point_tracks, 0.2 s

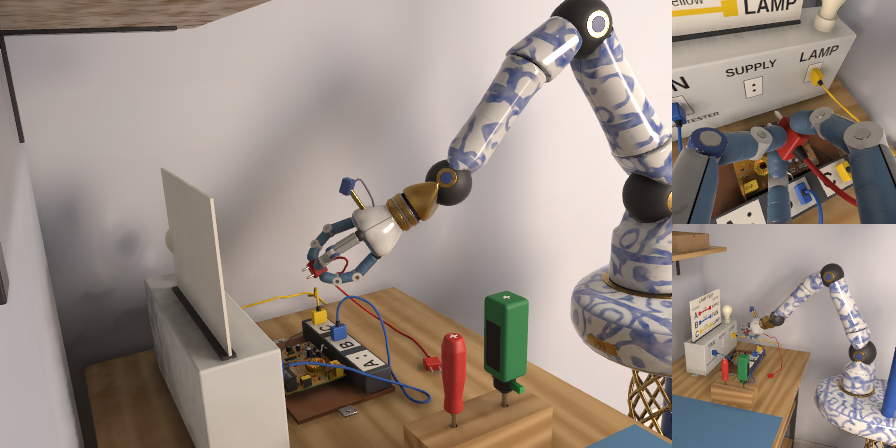R -27 69 968, -83 54 16, 23 7 97, 14, tips 0 -6 140, 18 4 145, -19 4 144. Base. Camera 520, -6 -96 -26
0: (378.9, 225.7, 0.949)
1: (316.0, 264.4, 0.952)
2: (321.2, 264.4, 0.984)
3: (0.000, -0.006, 0.140)
4: (0.018, 0.004, 0.145)
5: (-0.019, 0.004, 0.144)
base: (0.000, 0.000, 0.000)

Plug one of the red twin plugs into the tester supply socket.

0: (372.2, 246.2, 0.938)
1: (304.8, 274.6, 0.952)
2: (308.2, 273.8, 0.972)
3: (0.000, -0.003, 0.138)
4: (-0.014, -0.003, 0.125)
5: (0.012, -0.002, 0.125)
